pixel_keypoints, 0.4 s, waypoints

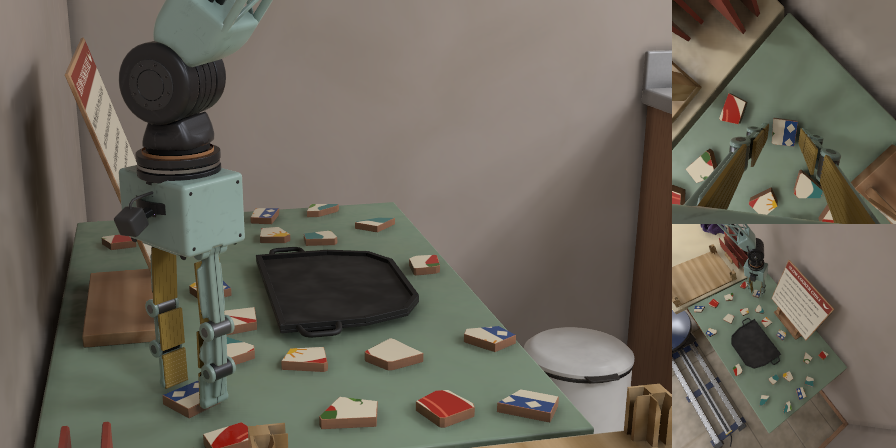R -164 171 1128, 2 95 30, -72 -20 67, 61. Base. Camera 539, -1 -95 -30

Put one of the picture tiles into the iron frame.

R352580503 B500500500
